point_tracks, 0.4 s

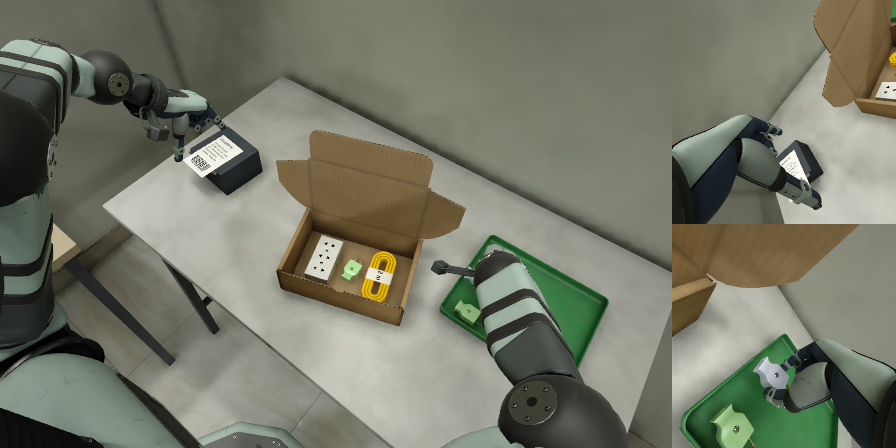R 276 102 797, 2 58 82, 51 -71 49, 14, tips 13 21 104, 13 58 105, 6 38 53, -9 35 48. L -236 -147 742, 1 58 81, -62 64 -45, 61, tips 13 11 103, 13 -89 104, 5 -37 62, -8 -34 55. Base. Camera 769, -1 -58 -81
0: (500.8, 242.7, 0.699)
1: (478.5, 284.0, 0.789)
2: (484.7, 270.2, 0.806)
3: (0.013, 0.021, 0.104)
4: (0.013, 0.058, 0.105)
5: (0.006, 0.038, 0.053)
6: (-0.009, 0.035, 0.048)
10: (179.0, 80.6, 0.645)
11: (181.9, 152.3, 0.724)
12: (217.2, 126.9, 0.761)
13: (0.013, 0.011, 0.103)
14: (0.013, -0.089, 0.104)
15: (0.005, -0.037, 0.062)
16: (-0.008, -0.034, 0.055)
base: (0.000, 0.000, 0.000)

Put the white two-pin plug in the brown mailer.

0: (466.1, 231.4, 0.649)
1: (448.2, 274.1, 0.742)
2: (451.9, 265.2, 0.752)
3: (0.015, 0.040, 0.099)
4: (0.016, 0.039, 0.099)
10: (178.8, 80.7, 0.645)
11: (181.8, 152.4, 0.724)
12: (217.1, 126.9, 0.760)
13: (0.013, 0.010, 0.103)
